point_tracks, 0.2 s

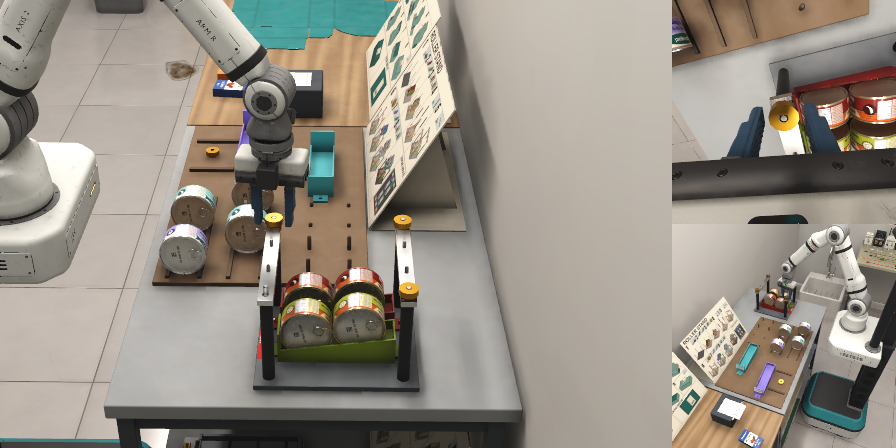R -102 -12 1606, -1 84 54, 99 9 -13, 40. Base. Camera 1044, 1 -84 -54
0: (270.7, 151.5, 1.541)
1: (255.1, 214.2, 1.610)
2: (290.9, 217.4, 1.602)
base: (0.000, 0.000, 0.000)

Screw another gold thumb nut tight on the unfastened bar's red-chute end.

0: (270.9, 151.2, 1.541)
1: (255.2, 218.5, 1.598)
2: (290.7, 212.8, 1.613)
